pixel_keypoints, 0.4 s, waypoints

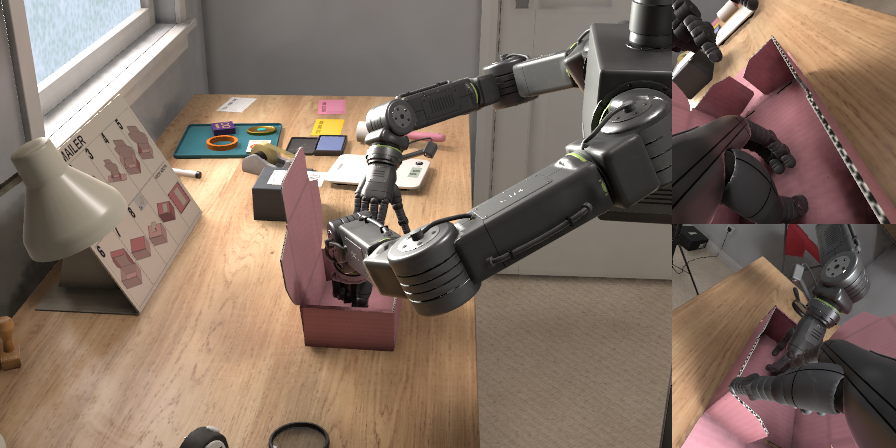R 83 13 1689, 0 93 36, -28 34 -90, 30, tips 54 28 100, 14 96 101, 4 45 85, -10 48 89, -23 53 84. L 41 154 1604, 2 95 32, 3 32 -95, 28, tips 12 -19 104, 20 -57 105, 5 -61 105, -8 -34 56, -18 -33 50. Base. Camera 1590, -2 -90 -43

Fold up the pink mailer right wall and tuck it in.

R546413500550498508539522492t461461504i500493503m501492477r502485467l505479467 L522547504525658498524636506t500500500i501482502m500494502r500500499l500500500 B500500500
